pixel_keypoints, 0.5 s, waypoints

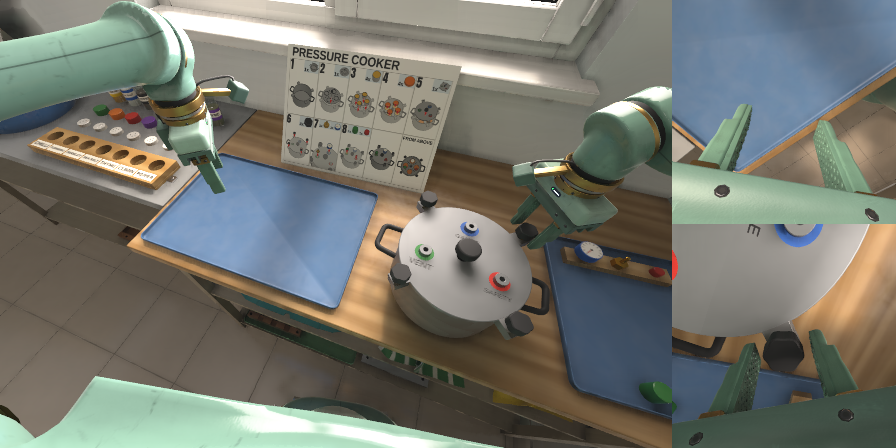R 349 12 480, -1 59 81, -16 -80 58, 45. L -222 -92 490, 1 58 82, 31 78 -55, 56. Base. Head 8 54. Camera 1316, 0 -59 -81

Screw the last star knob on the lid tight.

R738440500692519523686500480 L350336500 B500500500
